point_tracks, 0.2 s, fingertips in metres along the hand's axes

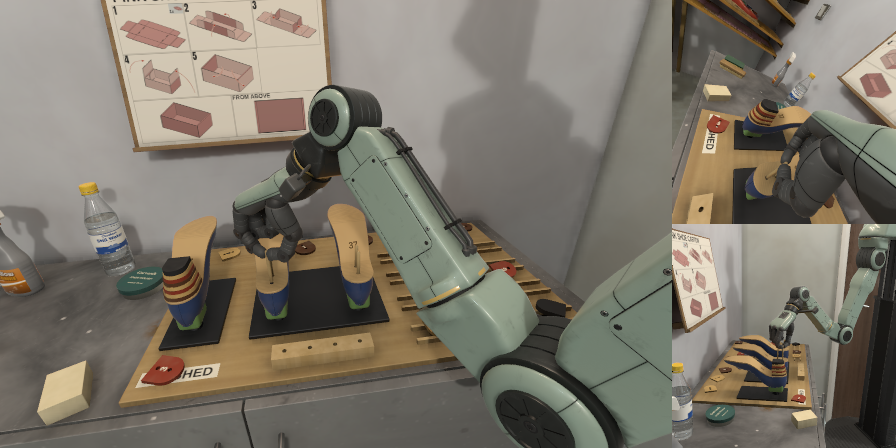R -111 55 530, -2 88 47, -88 -24 42, 0, tips 22 44 128, 25 65 130, 8 54 76, -14 52 68. Base. Camera 423, -5 -90 -43
0: (260.9, 188.5, 0.474)
1: (272.0, 258.4, 0.526)
2: (262.4, 254.9, 0.534)
3 thumb: (0.022, 0.044, 0.128)
4 index: (0.025, 0.065, 0.130)
5 middle: (0.008, 0.054, 0.076)
6 ring: (-0.014, 0.052, 0.068)
base: (0.000, 0.000, 0.000)

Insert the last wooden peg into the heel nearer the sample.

0: (261.3, 191.1, 0.475)
1: (272.4, 260.6, 0.527)
2: (262.7, 257.0, 0.536)
3 thumb: (0.023, 0.047, 0.126)
4 index: (0.025, 0.061, 0.128)
5 middle: (0.008, 0.053, 0.076)
